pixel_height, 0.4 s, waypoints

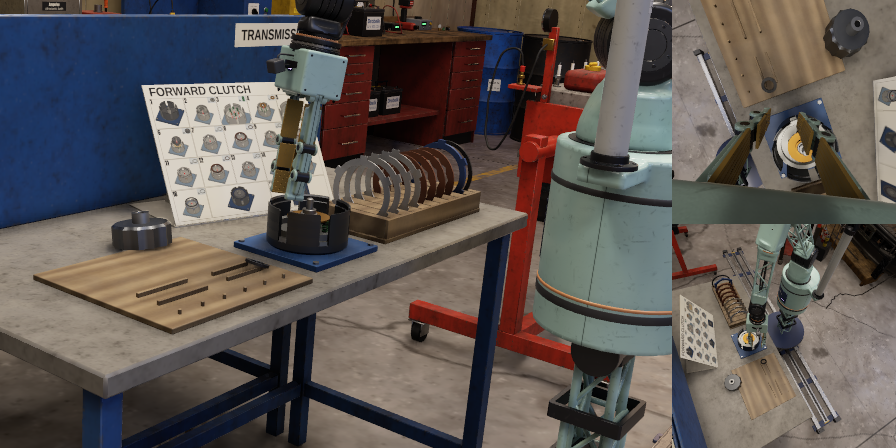R -54 396 1682, -12 99 -10, -44 4 90, 54. Camera 535, 2 27 96, 100 -8 0

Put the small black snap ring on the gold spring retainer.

R266208105490494511500
